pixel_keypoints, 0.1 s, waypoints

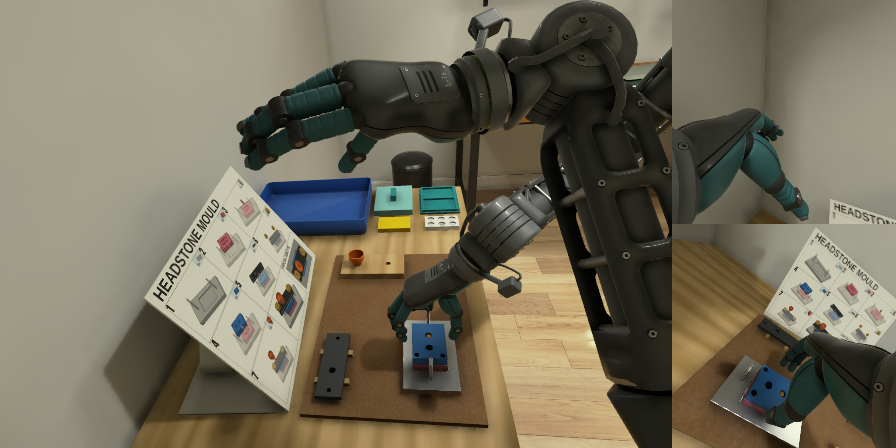R 153 181 696, 12 84 53, -98 2 19, 67, tips 15 6 125, 24 88 126, 6 88 126, -10 40 65. L -27 -67 373, -70 42 58, 67 11 73, 96, tips 15 12 123, 21 -106 124, 4 -106 125, -13 -107 122. Camera 1435, -13 -84 -53

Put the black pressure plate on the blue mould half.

R584564485614650486557648488t500499500i500501500m500501500r500500501 L574256498511407499416360500
